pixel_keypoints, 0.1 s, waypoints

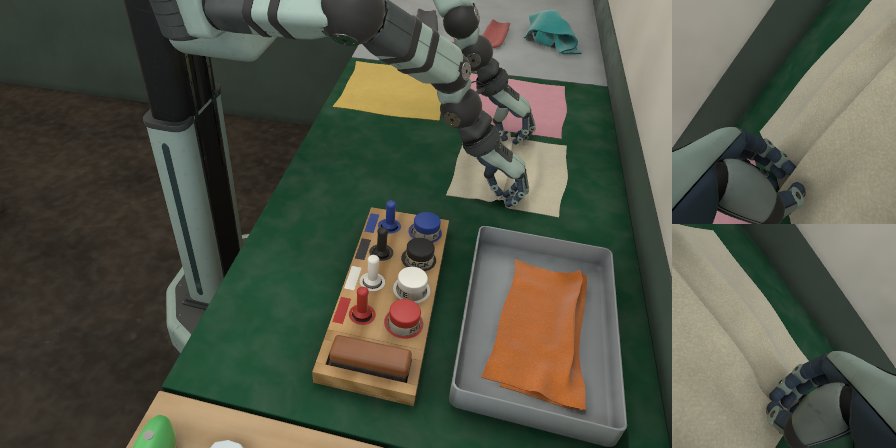R 311 -57 1078, 1 75 66, 96 18 -21, 3, tips 14 37 99, 18 50 103, 3 57 104, -11 56 102. L 370 -185 1222, 2 75 66, -96 -16 21, 14, tips 14 -32 101, 17 -55 104, 4 -63 104, -10 -59 102. Base. Camera 681, -1 -75 -66

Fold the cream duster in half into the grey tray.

R674375501653453502669457500t499490504i500502501m500500501r500498500 L680296502659370502678373501t499507502i500497501m500505500r500502500 B500501500
